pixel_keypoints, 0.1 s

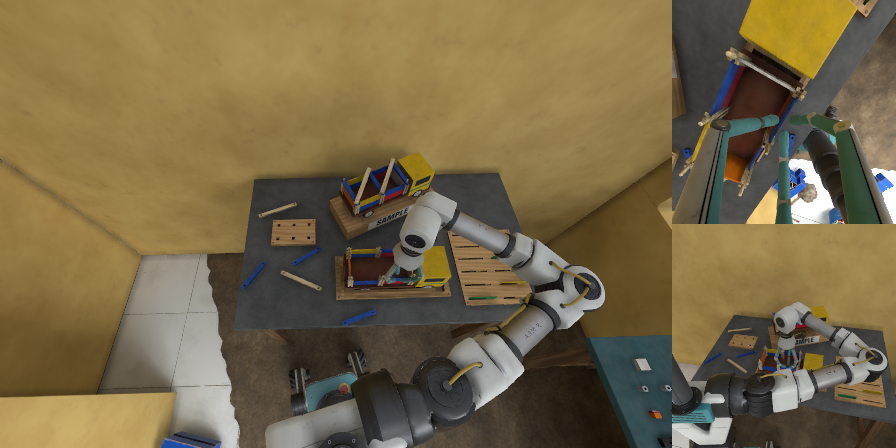R 196 167 903, 1 53 85, 3 85 -53, 18, tips 0 -15 200, 13 8 200, -13 8 199. Base. Camera 1810, 0 -50 -87

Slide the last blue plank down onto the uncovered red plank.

R568552497561570494562583499t500500500i500500500m500500500 B500500500
